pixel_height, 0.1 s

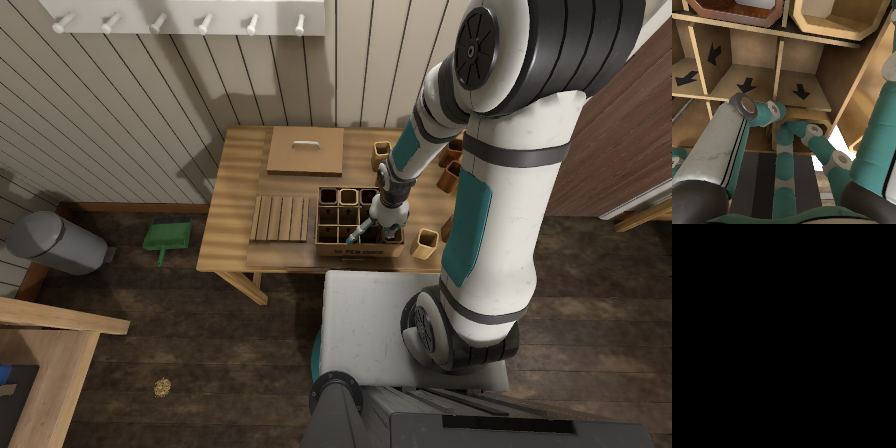R 145 784 355, 4 100 -6, 69 -7 -72, 6, tips 0 -11 144, 109 -36 131, 5 9 145, -6 10 145, -112 -36 129. Base. Camera 903, 0 91 42, 100 0 0

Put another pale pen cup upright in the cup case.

R385227116500500500522t500485503i500500501m508509502r492508502l500499499 B500500500
